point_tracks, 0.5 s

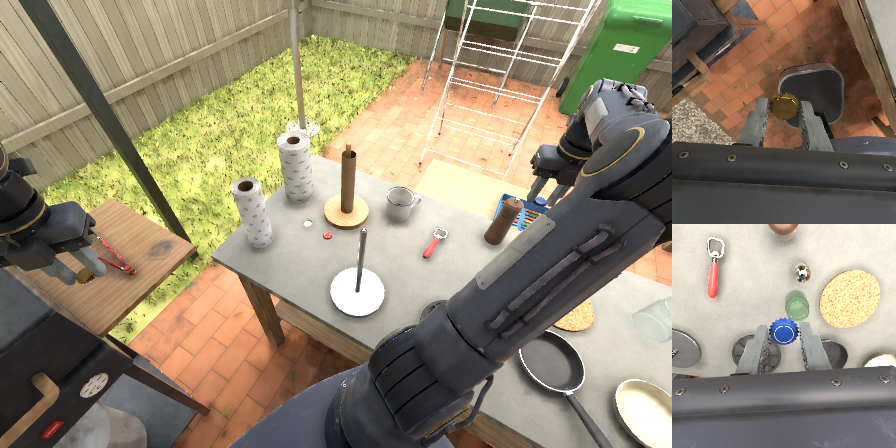R 458 -57 689, 0 64 77, 96 20 -17, 31. L -393 75 481, 0 64 77, 94 -26 22, 31. Base. Head -35 50. Camera 784, 0 -64 -77
0: (572.7, 153.4, 0.597)
1: (528.5, 195.1, 0.694)
2: (553.4, 199.5, 0.685)
10: (22.1, 221.2, 0.389)
11: (100.2, 266.2, 0.487)
12: (63.1, 276.0, 0.475)
base: (0.000, 0.000, 0.000)
head: (-0.612, 0.872)

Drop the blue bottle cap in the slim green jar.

0: (572.2, 153.2, 0.598)
1: (528.9, 195.2, 0.694)
2: (552.8, 199.3, 0.686)
10: (22.6, 221.0, 0.389)
11: (99.7, 266.3, 0.487)
12: (64.5, 275.7, 0.476)
base: (-0.039, -0.031, -0.171)
head: (-0.609, 0.872)
